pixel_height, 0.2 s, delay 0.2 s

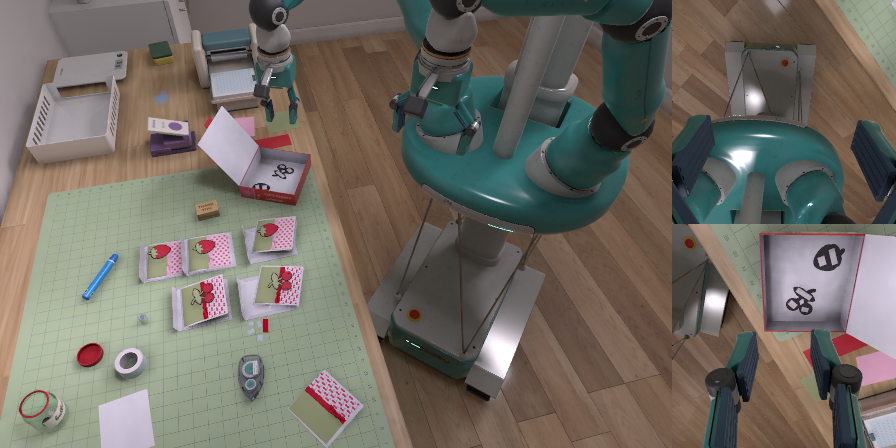R -122 640 855, 1 100 0, -99 1 17, 39. L 143 483 582, 0 100 0, -85 0 52, 96. Camera 862, 0 76 65, 100 0 0

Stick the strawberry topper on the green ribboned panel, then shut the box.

R265145137499478501497 L428138378
